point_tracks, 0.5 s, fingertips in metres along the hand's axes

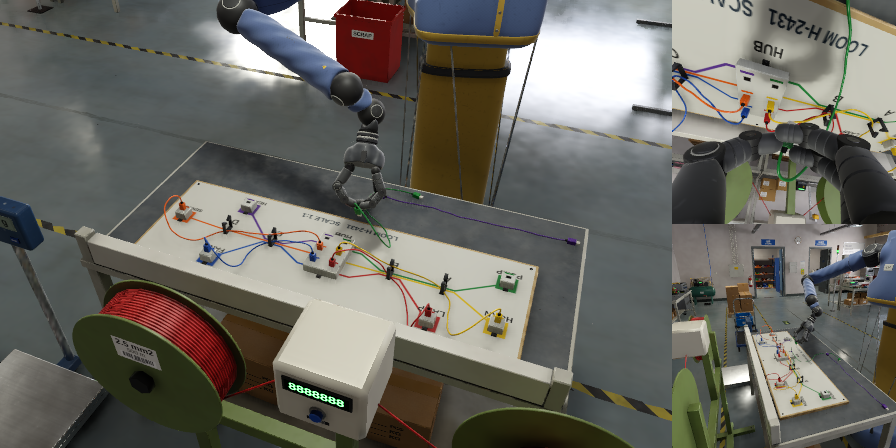R 57 -46 1637, -15 99 2, 98 15 -9, 0, tips 0 -13 160, 15 -1 156, -15 17 162. Base. Camera 1184, 0 -76 -64
0: (362.5, 163.2, 1.634)
1: (352.3, 205.8, 1.638)
2: (359.5, 206.9, 1.636)
3 thumb: (0.000, -0.013, 0.160)
4 index: (0.015, -0.001, 0.156)
5 middle: (-0.015, 0.017, 0.162)
base: (0.000, 0.000, 0.000)

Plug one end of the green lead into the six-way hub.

0: (351.6, 182.0, 1.661)
1: (339.8, 223.5, 1.666)
2: (346.8, 224.9, 1.663)
3 thumb: (0.000, 0.004, 0.149)
4 index: (0.015, -0.005, 0.153)
5 middle: (-0.015, -0.006, 0.149)
